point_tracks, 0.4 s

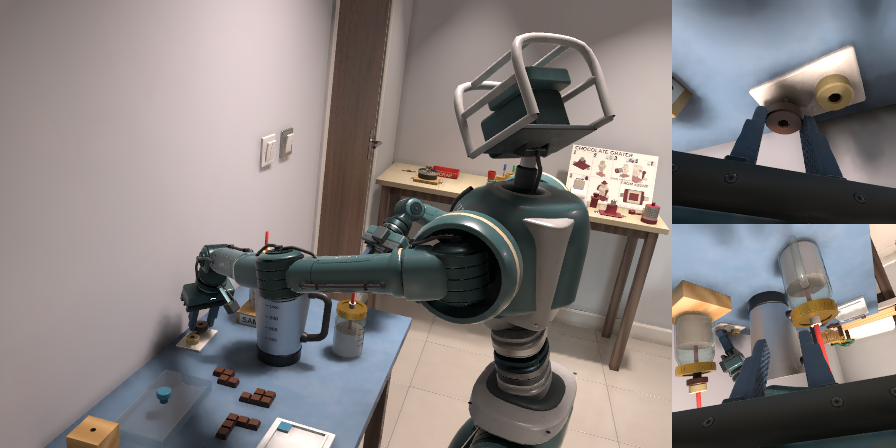R 70 117 1441, -58 74 -35, 73 27 -63, 32. L -323 237 1404, -29 78 56, -82 10 -56, 35. Base. Camera 745, 10 -94 -33
0: (389.8, 234.4, 1.483)
1: (355.4, 267.4, 1.457)
2: (371.2, 274.1, 1.425)
10: (208.8, 286.0, 1.337)
11: (189.3, 324.1, 1.389)
12: (211.2, 319.5, 1.420)
base: (0.000, 0.000, 0.000)

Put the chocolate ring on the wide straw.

0: (389.9, 234.5, 1.483)
1: (355.5, 267.4, 1.457)
2: (371.3, 274.2, 1.424)
10: (208.7, 287.4, 1.338)
11: (191.0, 325.0, 1.392)
12: (209.3, 321.1, 1.418)
